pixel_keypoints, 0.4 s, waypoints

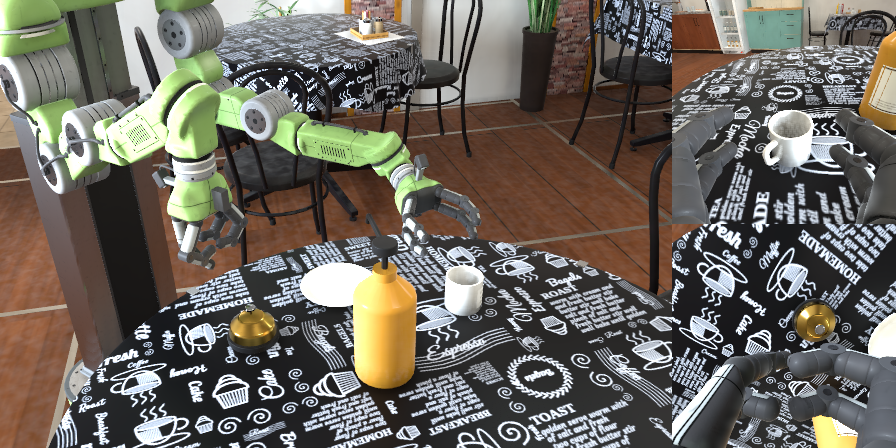R -195 57 1013, 3 87 50, 56 -43 71, 0, tips 0 0 147, 18 12 108, -18 11 108, -18 -11 109. L 206 19 1203, 40 66 -64, -92 28 -29, 90, tips 18 53 147, 18 -53 147, -18 -53 147, -18 53 147. Camera 1491, -4 -87 -50

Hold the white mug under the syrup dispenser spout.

R363450500t500500500i500501501m500500500r500500500 L593445475584535495643519490i500500500m500500500r500500500
